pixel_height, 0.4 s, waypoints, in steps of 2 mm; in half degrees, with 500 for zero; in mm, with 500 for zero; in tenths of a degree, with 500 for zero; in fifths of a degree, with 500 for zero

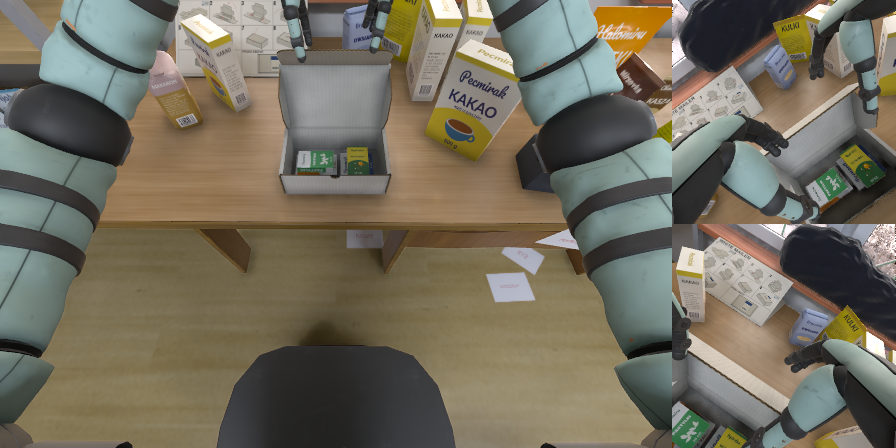R 57 212 461, -31 94 -13, 0 14 99, 81, tips 12 -12 103, 18 90 104, 4 91 105. L -49 201 405, 22 95 -23, 1 -24 -97, 62, tips 13 -2 105, 18 -77 106, 3 -76 105. Base. Head 0 48. Camera 1250, 0 88 47, 100 0 0

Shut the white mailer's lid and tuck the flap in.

R371033519t500500501i500500500m499500500 L306027519490498490500t500500500i500501500m500500500 B500500500
